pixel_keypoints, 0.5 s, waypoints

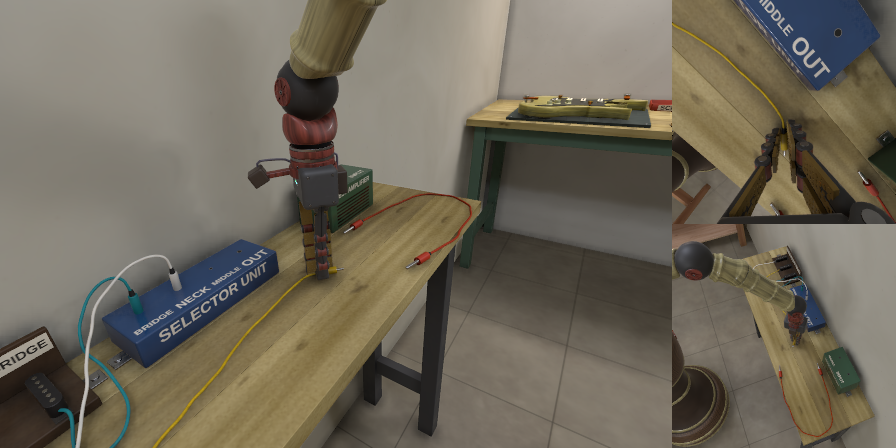R -26 69 606, 4 89 45, -27 -42 87, 10. Base. Camera 360, -6 -89 -45

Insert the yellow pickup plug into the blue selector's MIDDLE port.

R481427455447529449448520438
